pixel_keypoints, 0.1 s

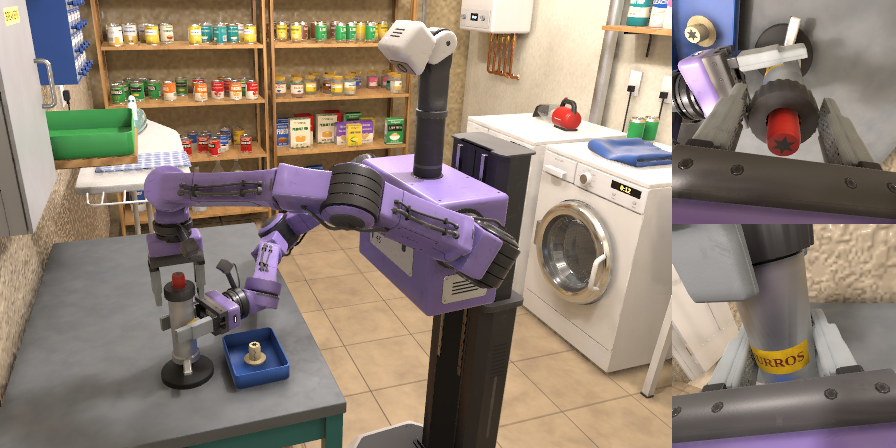R -312 202 1099, -73 25 -64, -68 -28 67, 50. L -298 133 1085, -2 93 38, -93 13 -35, 67. Base. Camera 720, 1 -93 -38

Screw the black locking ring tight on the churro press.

R391622500347663503331645497 L338517500331606507356600493 B500500500
